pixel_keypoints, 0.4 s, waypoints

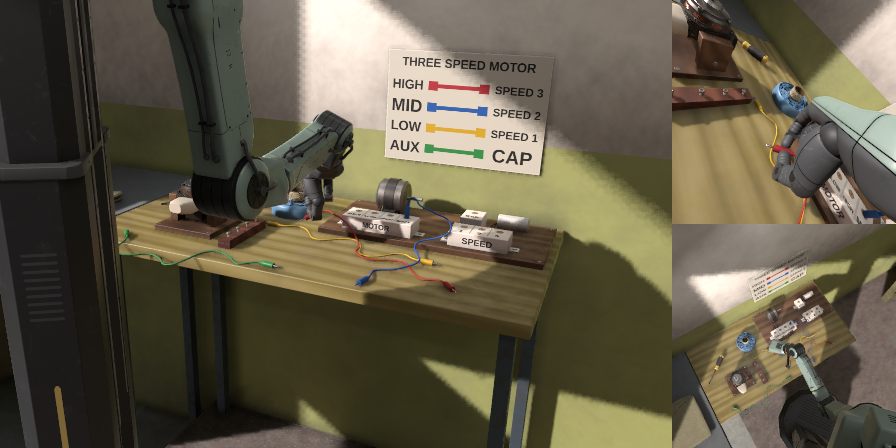R -51 -14 1482, 0 92 38, -18 -38 91, 0, tips 22 42 128, 25 67 131, 8 53 77, -13 50 69. Base. Camera 1330, 2 -94 -33

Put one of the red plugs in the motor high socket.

R489403501505477505503470509t501506497i501495497m500501499r500502498 B500500500
